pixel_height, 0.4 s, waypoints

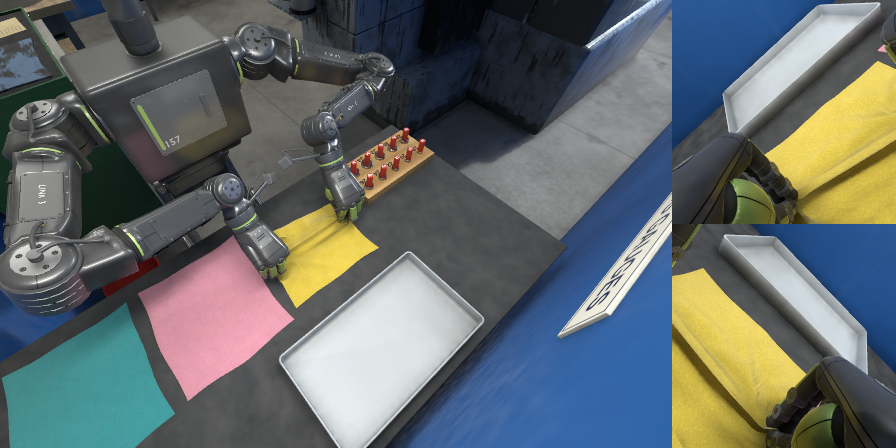R -145 683 345, -1 100 -3, 74 -1 -67, 0, tips 15 33 124, 23 46 124, 5 46 125, -13 47 122, -27 49 110. L 3 662 469, 0 100 -2, -56 1 83, 0, tips 13 -41 123, 19 -51 126, 4 -55 125, -13 -47 122, -27 -49 109. Base. Camera 705, -1 83 56, 100 1 0

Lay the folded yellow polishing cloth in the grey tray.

R277262036500501500500t502517495i497493496m500496498r500500500l500500500 L340214050500500500500t504486495i500514495m501503499r500500500l500500500 B500500500
